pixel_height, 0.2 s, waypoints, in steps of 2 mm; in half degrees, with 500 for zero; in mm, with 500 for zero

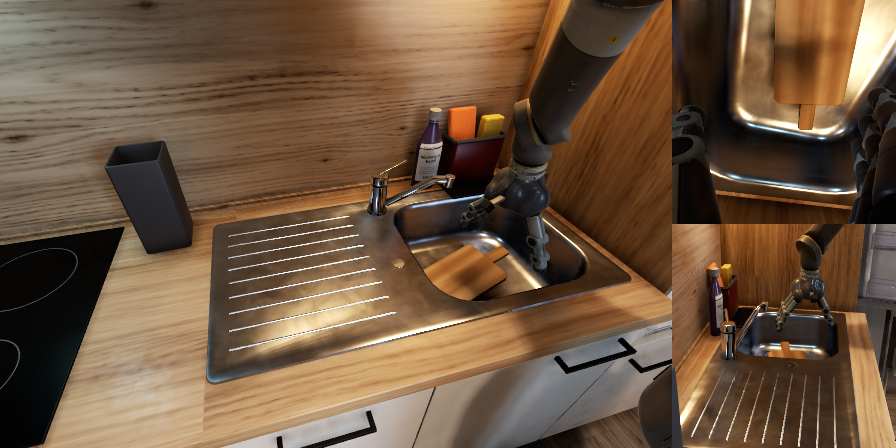R 374 490 565, 11 99 7, -45 -2 89, 152, tips 0 -93 176, 30 91 178, 0 90 178, -30 90 178. Camera 1416, 0 62 78, 100 1 0

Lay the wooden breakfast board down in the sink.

R518230477498500501500t500500500i500500500m500500500r500500500
